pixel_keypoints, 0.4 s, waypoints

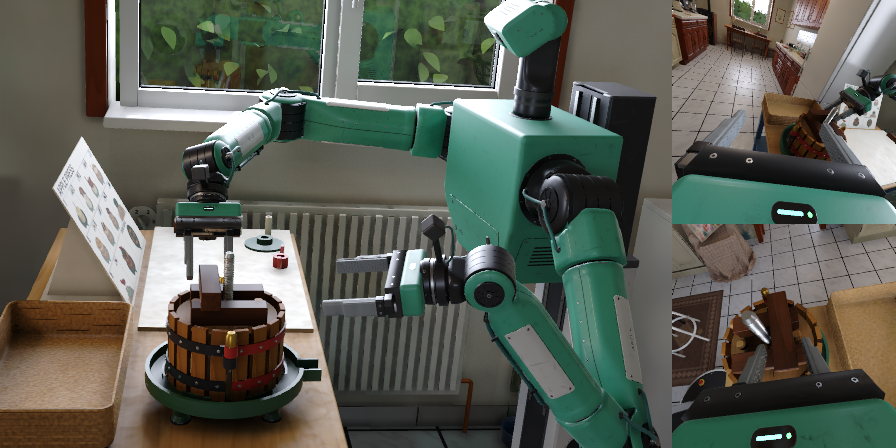R -215 81 1533, 7 91 -41, -98 -1 -18, 52. L 4 87 1271, -98 7 20, 16 -42 89, 110. Base. Camera 801, 7 -94 -32

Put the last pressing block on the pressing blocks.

R375440515395533514352532516 B500500500
